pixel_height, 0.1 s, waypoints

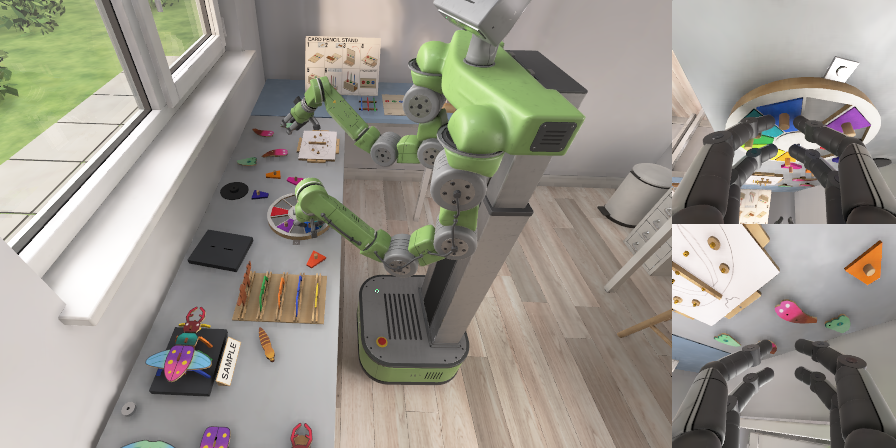R -170 681 1263, -50 77 40, -62 0 -79, 24, tips 18 -20 146, 18 20 147, -18 20 147, -18 -20 147. L -77 795 836, -9 85 52, -99 0 -16, 19, tips 18 17 146, 18 -18 146, -18 -15 145, -18 14 145. Base. Camera 840, 1 70 72, 100 -2 0

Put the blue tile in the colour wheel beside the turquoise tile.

R290126157501500500500t500500500i500500500m500500500r500500500 L308216056499501500507t500502500i500495501m500495502r500506502 B500500500
